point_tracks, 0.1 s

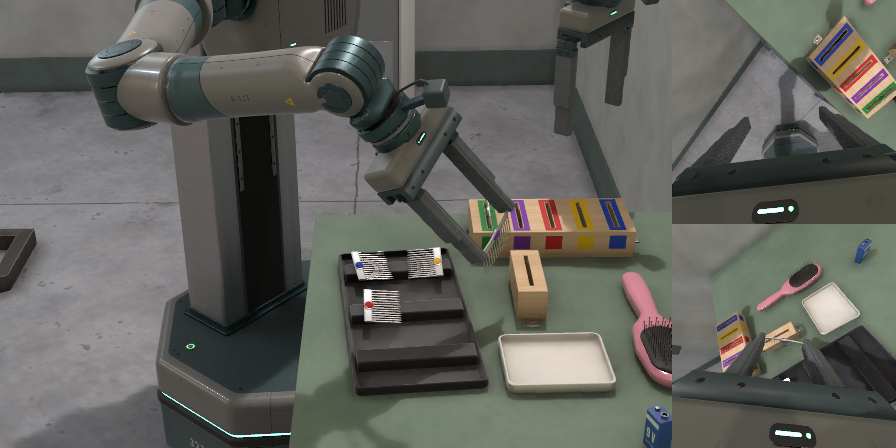R 181 5 1318, 66 65 38, -48 75 -45, 69. L 368 -164 1607, 3 88 48, -67 37 -64, 128. Camera 759, -3 -88 -48
0: (423.9, 159.5, 1.272)
1: (502.2, 199.3, 1.339)
2: (471.2, 255.5, 1.298)
10: (595.0, 30.6, 1.549)
11: (560.4, 126.1, 1.560)
12: (614.4, 94.5, 1.654)

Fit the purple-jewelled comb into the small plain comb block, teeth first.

0: (449.3, 148.0, 1.287)
1: (511.6, 198.0, 1.362)
2: (504.6, 238.8, 1.303)
10: (595.0, 30.7, 1.549)
11: (560.5, 126.2, 1.560)
12: (614.4, 94.7, 1.654)
